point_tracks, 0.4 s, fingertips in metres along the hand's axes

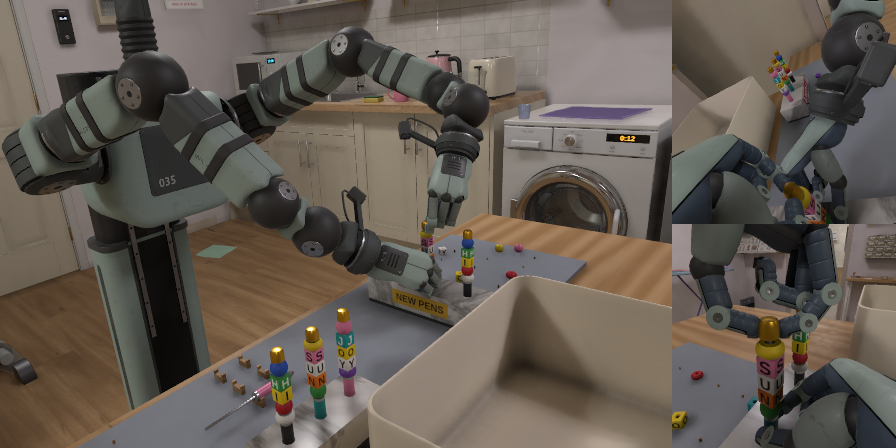R 143 83 793, 51 40 76, 79 13 -60, 3, tips 13 27 105, 14 48 106, 6 37 57, -8 35 50. L 138 11 768, -18 91 36, 18 -33 93, 3, tips 15 -27 90, 15 -47 92, 6 -37 55, -8 -34 49. Base. Camera 410, -8 -94 -32
0: (395.6, 248.5, 0.702)
1: (421.9, 275.8, 0.800)
2: (435.2, 278.7, 0.786)
3 thumb: (0.013, 0.027, 0.105)
4 index: (0.014, 0.048, 0.106)
5 middle: (0.006, 0.037, 0.057)
6 ring: (-0.008, 0.035, 0.050)
10: (448.8, 152.7, 0.724)
11: (428.0, 228.1, 0.778)
12: (427.8, 233.5, 0.757)
13 thumb: (0.015, -0.027, 0.090)
14 index: (0.015, -0.047, 0.092)
15 middle: (0.006, -0.037, 0.055)
16 ring: (-0.008, -0.034, 0.049)
base: (0.000, 0.000, 0.000)

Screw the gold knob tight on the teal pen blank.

0: (395.4, 248.2, 0.702)
1: (422.6, 275.7, 0.799)
2: (434.3, 278.3, 0.787)
3 thumb: (0.013, 0.033, 0.103)
4 index: (0.014, 0.043, 0.104)
5 middle: (0.006, 0.037, 0.056)
10: (448.4, 152.5, 0.724)
11: (427.4, 227.5, 0.780)
12: (427.2, 233.6, 0.756)
13 thumb: (0.014, -0.024, 0.090)
14 index: (0.015, -0.050, 0.092)
15 middle: (0.006, -0.037, 0.056)
16 ring: (-0.008, -0.034, 0.051)
